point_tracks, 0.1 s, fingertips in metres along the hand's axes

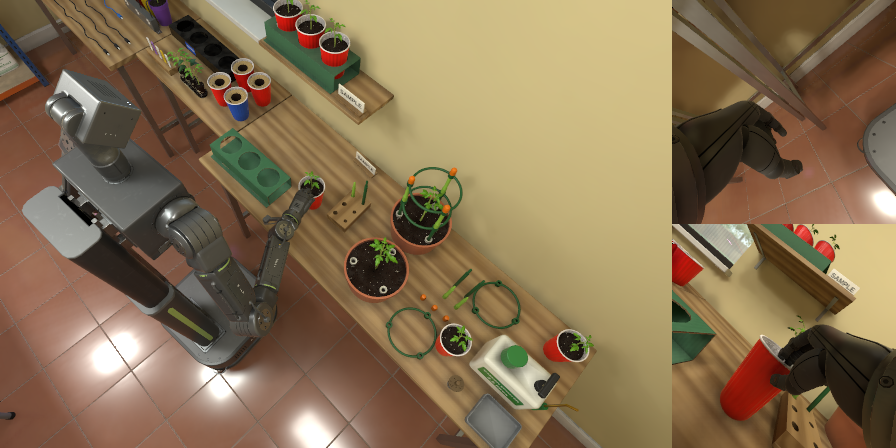R -108 -93 1404, 26 -18 95, 35 -90 -26, 12, tips 13 27 104, 20 52 105, 5 51 106, -8 34 55, -18 33 50. L -650 -48 1715, -11 53 84, -64 61 -47, 25, tips 12 -13 105, 12 -66 105, 5 -37 63, -8 -34 56, -18 -33 50. Base. Camera 2091, 3 -44 -90
0: (292.5, 201.0, 1.290)
1: (303.2, 201.0, 1.408)
2: (306.2, 192.6, 1.400)
3 thumb: (0.013, 0.027, 0.104)
4 index: (0.020, 0.052, 0.105)
5 middle: (0.005, 0.051, 0.106)
6 ring: (-0.008, 0.034, 0.055)
7 little: (-0.018, 0.033, 0.050)
10: (178.9, 195.6, 1.614)
11: (180.6, 215.0, 1.704)
12: (189.1, 208.8, 1.725)
13 thumb: (0.012, -0.013, 0.105)
14 index: (0.012, -0.066, 0.105)
15 middle: (0.005, -0.037, 0.063)
16 ring: (-0.008, -0.034, 0.056)
17 little: (-0.018, -0.033, 0.050)
base: (0.000, 0.000, 0.000)

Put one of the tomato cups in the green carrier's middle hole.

0: (293.1, 199.3, 1.289)
1: (303.8, 199.4, 1.407)
2: (306.0, 193.4, 1.402)
3 thumb: (0.013, 0.032, 0.104)
4 index: (0.020, 0.047, 0.105)
5 middle: (0.005, 0.045, 0.106)
10: (178.8, 195.6, 1.614)
11: (180.5, 215.0, 1.704)
12: (189.1, 208.8, 1.725)
14 index: (0.012, -0.066, 0.106)
17 little: (-0.017, -0.033, 0.049)
